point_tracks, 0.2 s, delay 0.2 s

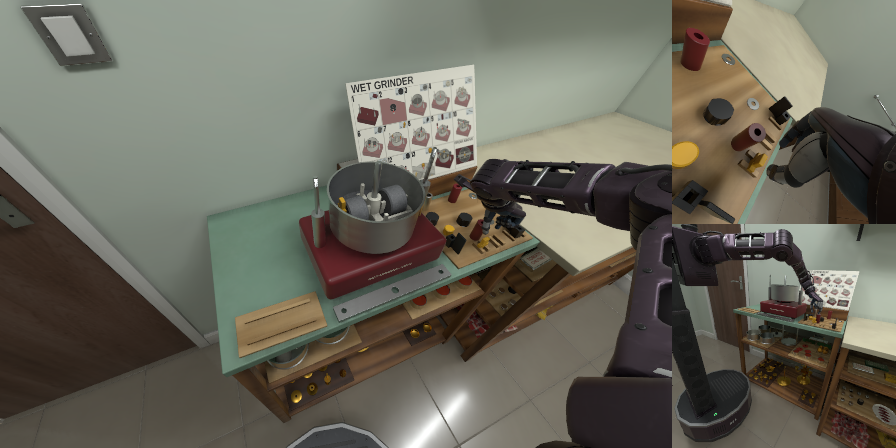R 399 10 657, 4 76 65, 92 -29 28, 16, tips 12 19 104, 13 59 105, 6 37 62, -8 33 56, -18 32 50. Base. Head -8 46. Camera 1390, 0 -69 -72
0: (510.6, 187.1, 0.578)
1: (486.1, 229.1, 0.652)
2: (496.7, 224.9, 0.662)
3: (0.012, 0.019, 0.104)
4: (0.013, 0.059, 0.105)
5: (0.006, 0.037, 0.062)
6: (-0.008, 0.033, 0.056)
7: (-0.018, 0.032, 0.050)
base: (0.000, 0.000, 0.000)
head: (-0.138, 0.803)

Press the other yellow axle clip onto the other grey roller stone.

0: (507.7, 192.0, 0.589)
1: (483.8, 232.7, 0.663)
2: (494.5, 228.7, 0.672)
3: (0.013, 0.020, 0.104)
5: (0.006, 0.037, 0.061)
